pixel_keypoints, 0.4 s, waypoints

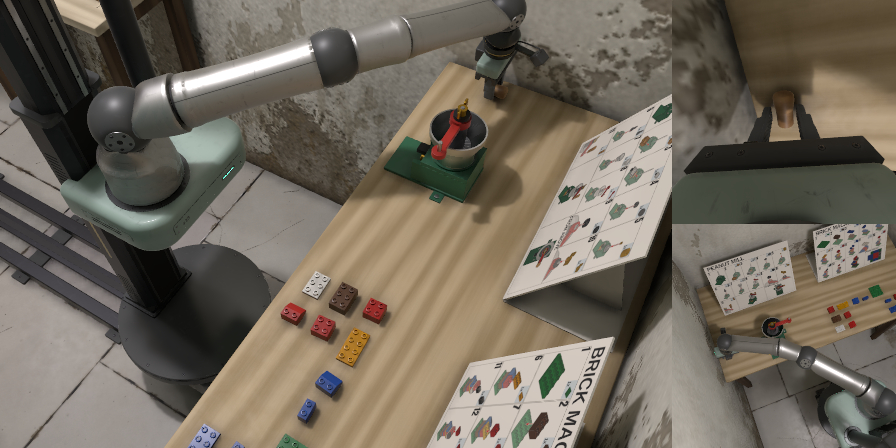R 345 -300 1384, 12 45 88, -54 78 -32, 34. Camera 1765, -3 -58 -82

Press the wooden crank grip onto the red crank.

R661238500657289496654299504
